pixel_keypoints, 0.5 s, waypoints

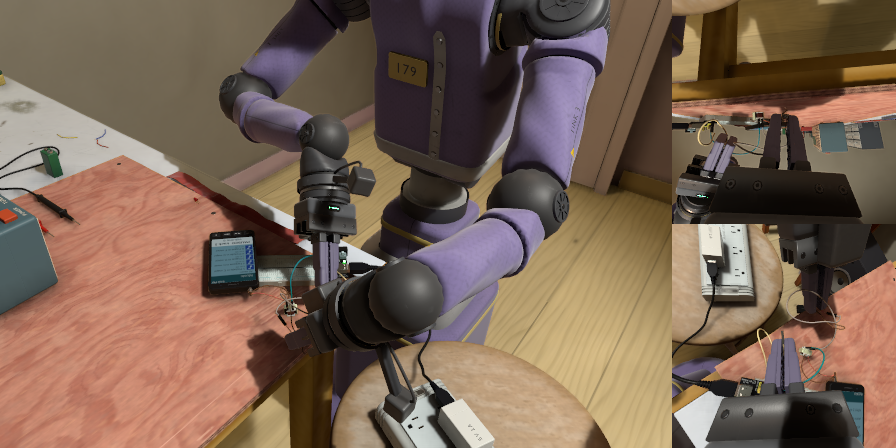R -12 65 659, 2 98 -21, -84 -10 -54, 2. L -38 125 601, -55 35 76, -72 25 -64, 7. Camera 477, 3 -82 -57

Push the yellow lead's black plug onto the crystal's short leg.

R489437498495579498483578502 L541655510457681501474654506
